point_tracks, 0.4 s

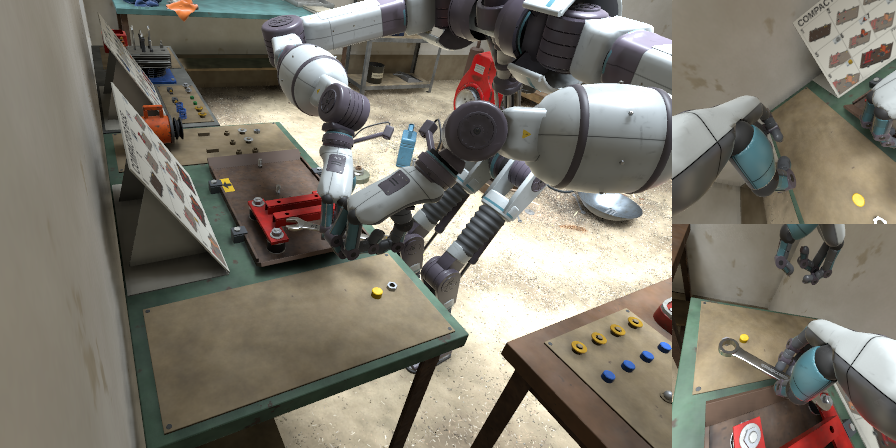R -2 10 908, -8 82 56, -19 54 -82, 14, tips 22 40 153, 34 75 154, 9 75 154. L 48 53 696, -12 81 57, 92 -12 37, 16, tips 24 -33 133, 26 -84 135, 9 -54 93. Base. Camera 608, 12 -81 -57
0: (338.8, 177.7, 0.840)
1: (335.8, 223.2, 0.922)
2: (332.6, 232.1, 0.894)
3: (0.022, 0.040, 0.153)
4: (0.034, 0.075, 0.154)
5: (0.009, 0.075, 0.154)
10: (377.9, 192.8, 0.628)
11: (374.4, 254.0, 0.703)
12: (354.5, 257.1, 0.689)
13: (0.024, -0.033, 0.133)
14: (0.026, -0.084, 0.135)
15: (0.009, -0.054, 0.093)
base: (0.000, 0.000, 0.000)

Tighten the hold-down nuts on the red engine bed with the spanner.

0: (336.5, 184.4, 0.849)
1: (332.9, 230.5, 0.925)
2: (331.2, 235.8, 0.909)
3: (0.025, 0.063, 0.145)
4: (0.032, 0.066, 0.151)
5: (0.008, 0.066, 0.150)
10: (377.9, 192.6, 0.627)
11: (374.3, 253.8, 0.702)
12: (354.6, 257.0, 0.689)
13: (0.024, -0.032, 0.133)
15: (0.009, -0.054, 0.092)
